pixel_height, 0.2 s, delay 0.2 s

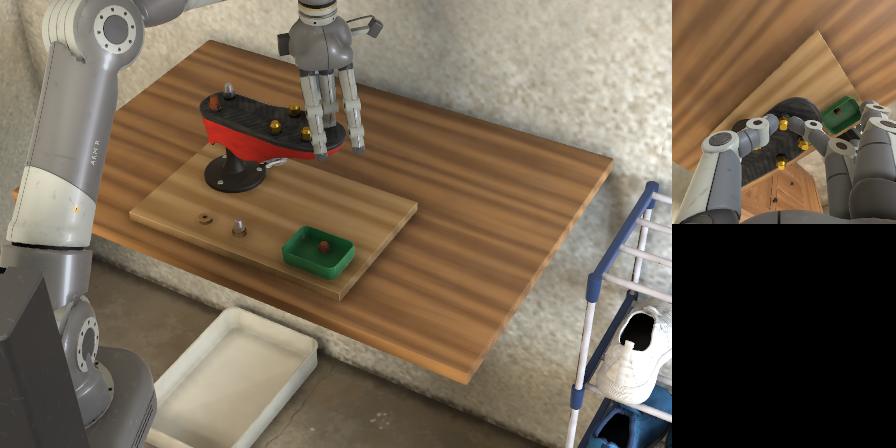R -57 1022 1517, 0 100 0, 25 0 -97, 11, tips 0 -19 175, 30 105 172, 0 15 177, -30 107 170. Camera 1211, -2 64 77, 100 3 0

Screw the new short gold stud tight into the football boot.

R321111189500503500506t500496500i500502500m500503500r500500501
